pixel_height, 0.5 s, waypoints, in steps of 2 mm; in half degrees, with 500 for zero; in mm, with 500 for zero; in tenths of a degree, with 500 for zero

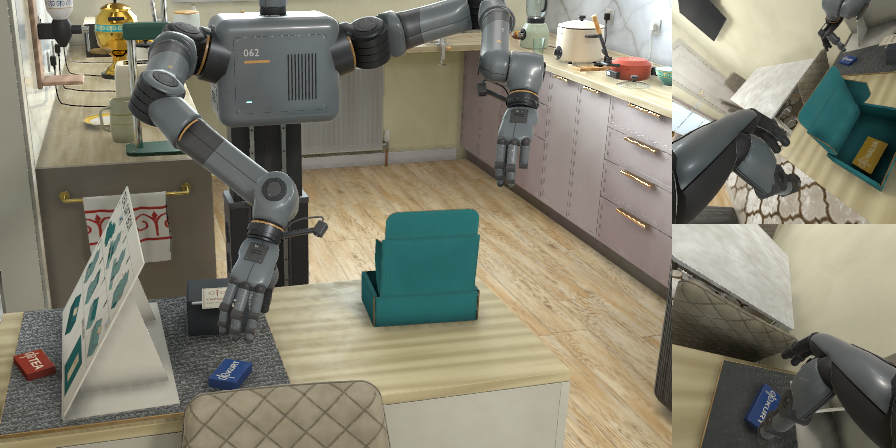R -141 675 1376, -14 99 4, -26 0 -97, 95, tips 16 -9 123, 29 102 125, 6 103 125, -18 102 121. L 344 511 1698, 1 100 -1, 28 0 96, 43, tips 17 -17 124, 26 -77 124, 6 -77 125, -13 -40 67. Base. Camera 1686, 0 34 94, 100 0 0

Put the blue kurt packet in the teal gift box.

R234348476499499500501t500499500i500502500m500502500r500502500 L506175587500500500501t500500499i500500500r500500501 B500500500
